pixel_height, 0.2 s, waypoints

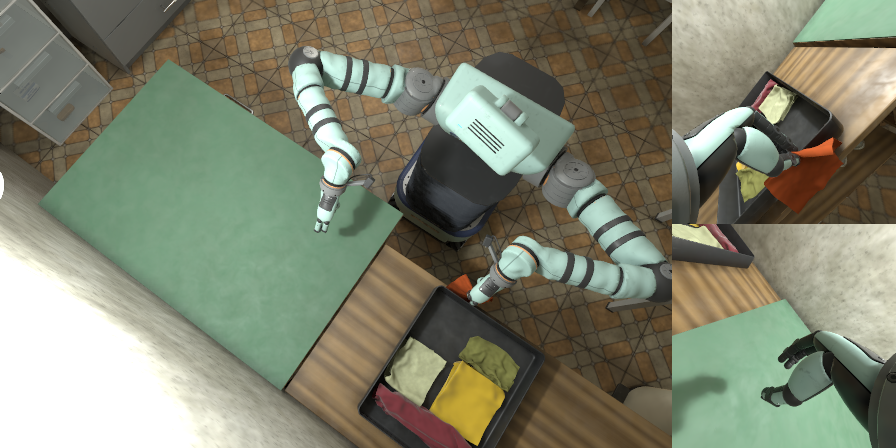R -32 1122 297, -1 100 -2, -45 -2 -89, 40, tips 13 13 105, 17 66 105, 3 66 105. L 339 1161 106, 0 100 -1, 63 1 77, 0, tips 12 -26 104, 18 -37 104, 3 -35 104. Base. Camera 1245, -1 97 25, 100 1 0

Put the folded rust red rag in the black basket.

R328218124500500500499t500500500 L467298075501497500500t504467484i497520488m501508494 B500500500
